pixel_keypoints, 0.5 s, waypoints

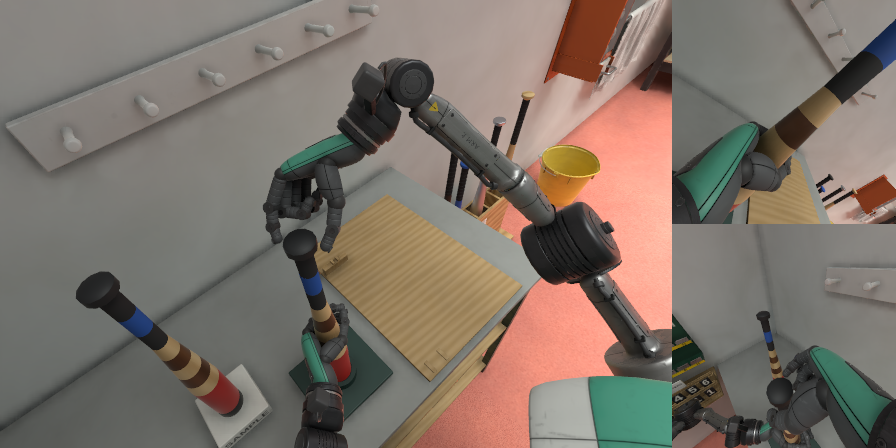R -44 17 454, -9 99 14, -95 -13 27, 33, tips 15 13 125, 15 80 125, 7 43 74, -10 40 66, -21 39 60. L 19 171 676, 63 -56 54, 78 42 -47, 0, tips 18 -52 118, 22 -60 122, 5 -41 108, -12 -88 122, -39 -108 100. Base. Camera 839, -11 -66 -75

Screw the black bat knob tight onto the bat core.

R471374502479522505448515499t500507500i500493500m500500500r500500499l500500500 L466707504513639502505630502t501481490i499512495m500504497r500501500l500500500 B500500500
